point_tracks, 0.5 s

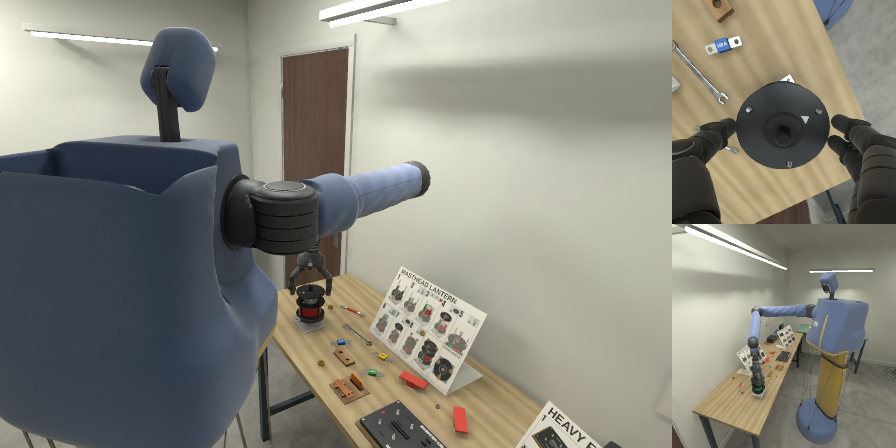R -105 273 1592, -5 95 32, -100 -7 4, 123, tips 0 -73 176, 15 72 178, -15 72 178. Base. Camera 1780, 3 -95 -32
0: (310.3, 262.5, 1.554)
1: (326.7, 290.3, 1.588)
2: (292.3, 287.8, 1.595)
3: (0.000, -0.073, 0.176)
4: (0.015, 0.072, 0.178)
5: (-0.015, 0.072, 0.178)
base: (0.000, 0.000, 0.000)

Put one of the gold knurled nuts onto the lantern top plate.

0: (310.3, 254.9, 1.543)
1: (326.9, 283.1, 1.577)
2: (292.2, 280.6, 1.584)
